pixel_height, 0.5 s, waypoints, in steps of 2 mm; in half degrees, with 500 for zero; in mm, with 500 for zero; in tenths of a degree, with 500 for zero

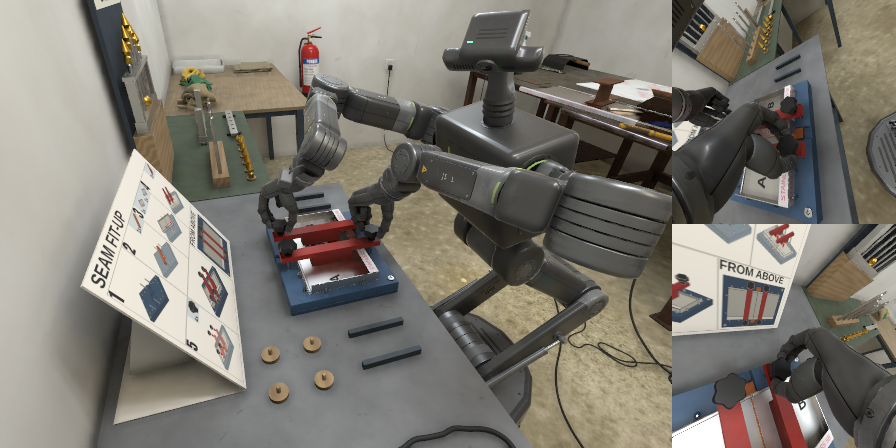R -119 457 699, 0 100 -1, -88 1 47, 31, tips 15 24 124, 24 69 125, 6 69 125, -10 41 57, -21 41 51. L 86 456 683, 0 100 0, 67 0 -74, 30, tips 16 -23 124, 24 -68 125, 6 -69 125, -10 -42 57, -22 -41 51. Base. Camera 1353, 1 55 84, 100 -2 0

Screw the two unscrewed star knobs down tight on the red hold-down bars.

R279223448501582500503t500499500i500501500m500501500r501500500l500500500 L371228448501583501503t500501500i500497500m500498500r500500500l500500500 B500500500
